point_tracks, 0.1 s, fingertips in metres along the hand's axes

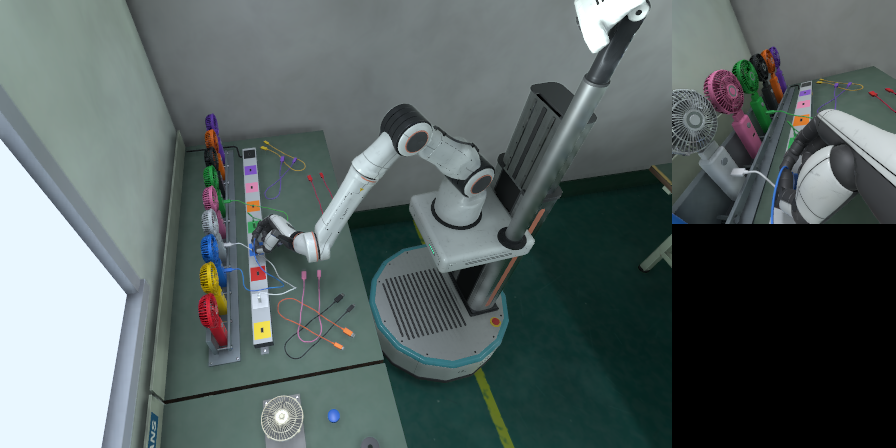R -280 66 1346, -78 44 45, -8 -77 63, 0, tips 24 59 151, 27 73 153, 9 61 96, -14 58 86, -30 57 77. Base. Camera 1137, -1 -64 -77
0: (277.0, 226.8, 1.293)
1: (251.3, 245.0, 1.340)
2: (251.6, 240.2, 1.353)
3 thumb: (0.024, 0.059, 0.151)
4 index: (0.027, 0.073, 0.153)
5 middle: (0.009, 0.061, 0.096)
6 ring: (-0.014, 0.058, 0.086)
7 little: (-0.030, 0.057, 0.077)
base: (0.000, 0.000, 0.000)

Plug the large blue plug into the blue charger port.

0: (277.4, 228.1, 1.299)
1: (251.8, 246.3, 1.346)
2: (252.1, 241.4, 1.359)
3 thumb: (0.027, 0.076, 0.143)
4 index: (0.031, 0.056, 0.144)
5 middle: (0.009, 0.061, 0.092)
6 ring: (-0.014, 0.059, 0.082)
7 little: (-0.030, 0.058, 0.074)
